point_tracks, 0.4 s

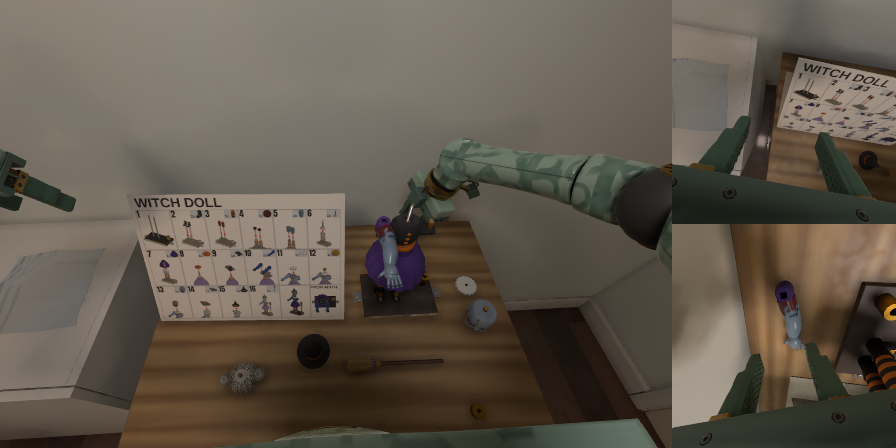R 180 -10 728, -29 53 80, 29 84 -45, 44. L -416 -31 412, 2 30 95, 100 2 -3, 68. Base. Head -3 52. Camera 680, 0 -61 -79
0: (435.5, 188.4, 0.632)
1: (403.1, 208.1, 0.742)
2: (413.6, 230.0, 0.713)
10: (-82.3, 155.7, 0.297)
11: (66.4, 201.3, 0.410)
12: (4.7, 200.2, 0.413)
base: (0.000, 0.000, 0.000)
head: (-0.057, 0.908)

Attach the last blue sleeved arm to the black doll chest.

0: (431.0, 201.0, 0.662)
1: (400.5, 217.7, 0.772)
2: (410.3, 239.2, 0.744)
10: (-82.7, 155.8, 0.297)
11: (66.2, 201.3, 0.410)
12: (4.5, 200.3, 0.413)
